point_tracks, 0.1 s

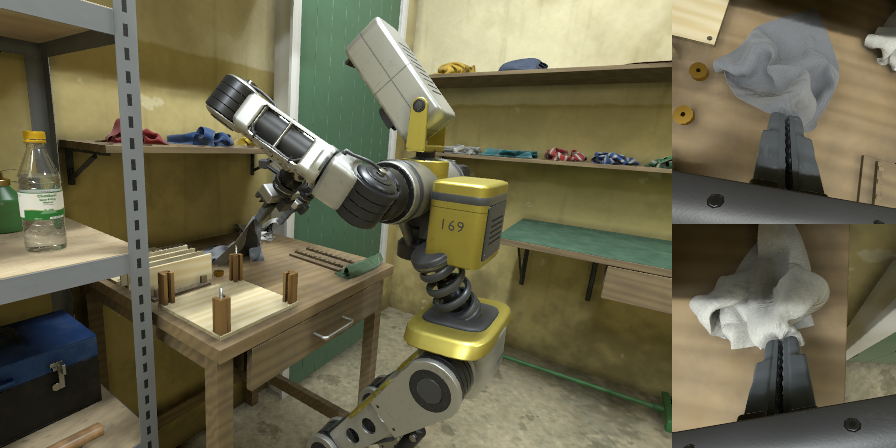R -201 -13 1403, -63 67 38, 35 -20 92, 2. L -214 -21 1083, -59 60 54, 59 -14 80, 2. Base. Camera 1182, 6 -97 -22
0: (300.0, 196.8, 1.357)
1: (279.2, 220.1, 1.393)
2: (282.1, 218.9, 1.413)
10: (281.6, 187.9, 1.018)
11: (262.9, 215.0, 1.091)
12: (257.2, 216.0, 1.074)
base: (0.000, 0.000, 0.000)

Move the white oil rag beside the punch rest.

0: (303.0, 197.1, 1.316)
1: (282.1, 220.7, 1.358)
2: (285.1, 219.8, 1.376)
10: (281.6, 187.9, 1.018)
11: (262.7, 215.0, 1.091)
12: (257.5, 215.9, 1.075)
